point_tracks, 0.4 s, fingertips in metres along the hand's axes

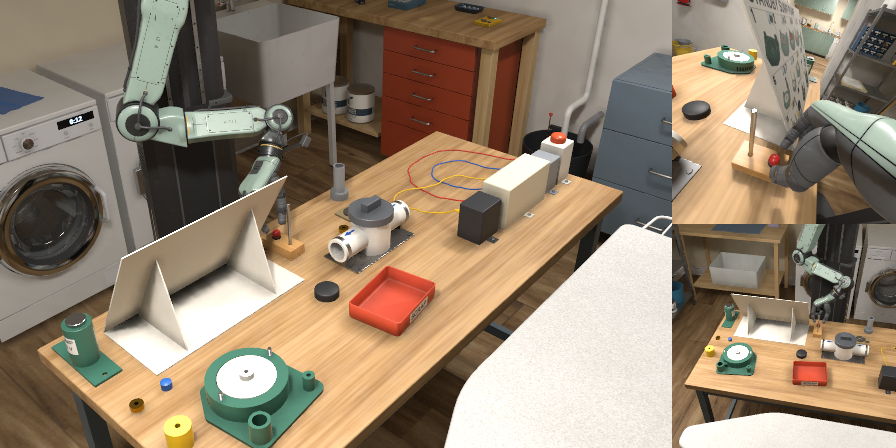R -158 -3 1717, 26 92 29, -69 39 -61, 19, tips 20 29 148, 20 83 150, 8 52 89, -13 49 79. Base. Camera 1819, -1 -85 -53
0: (257.7, 176.6, 1.682)
1: (277.6, 218.6, 1.729)
2: (266.0, 224.7, 1.705)
3 thumb: (0.020, 0.029, 0.148)
4 index: (0.020, 0.083, 0.150)
5 middle: (0.008, 0.052, 0.089)
6 ring: (-0.013, 0.049, 0.079)
base: (0.000, 0.000, 0.000)

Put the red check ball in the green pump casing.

0: (260.1, 184.3, 1.688)
1: (278.9, 226.4, 1.733)
2: (269.3, 231.5, 1.713)
3 thumb: (0.020, 0.034, 0.148)
4 index: (0.021, 0.076, 0.150)
5 middle: (0.009, 0.052, 0.089)
